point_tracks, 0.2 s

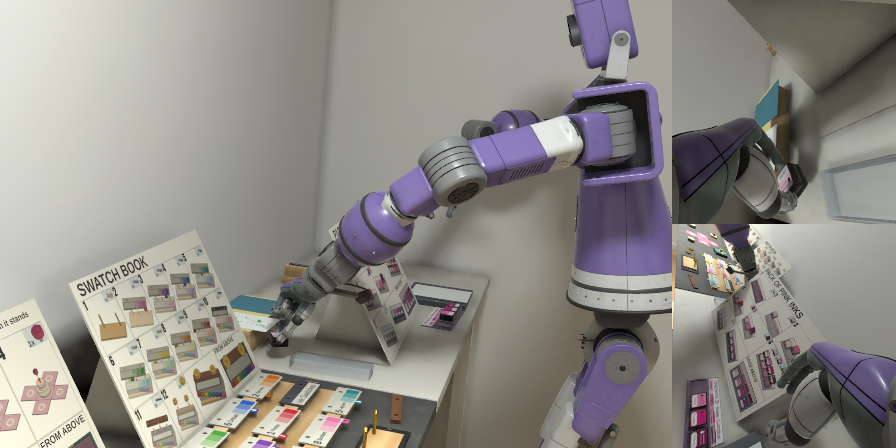R 254 -28 2089, -8 98 21, -89 3 -46, 42, tips 16 19 124, 24 75 125, 6 76 125, -10 40 66. L -111 220 1696, -52 85 5, 27 22 -94, 16, tips 12 -25 124, 15 -68 125, 6 -45 63, -10 -43 56. Base. Camera 625, 8 -98 -21
0: (443.6, 163.1, 2.064)
1: (449.0, 211.2, 2.103)
2: (428.0, 211.7, 2.075)
3: (0.016, 0.019, 0.124)
4: (0.024, 0.075, 0.125)
5: (0.006, 0.076, 0.125)
6: (-0.010, 0.040, 0.066)
10: (310.7, 282.3, 1.690)
11: (281.2, 336.4, 1.679)
12: (277.6, 330.2, 1.713)
13: (0.012, -0.025, 0.124)
14: (0.015, -0.068, 0.125)
15: (0.006, -0.045, 0.063)
16: (-0.010, -0.043, 0.056)
base: (0.000, 0.000, 0.000)

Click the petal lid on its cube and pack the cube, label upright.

0: (443.6, 163.2, 2.064)
1: (449.0, 211.3, 2.103)
2: (428.1, 211.9, 2.075)
3: (0.016, 0.018, 0.124)
4: (0.024, 0.076, 0.125)
6: (-0.010, 0.041, 0.065)
10: (320.2, 283.6, 1.679)
11: (290.2, 337.1, 1.674)
12: (287.6, 333.5, 1.693)
13: (0.015, -0.046, 0.118)
14: (0.018, -0.047, 0.119)
16: (-0.010, -0.042, 0.056)
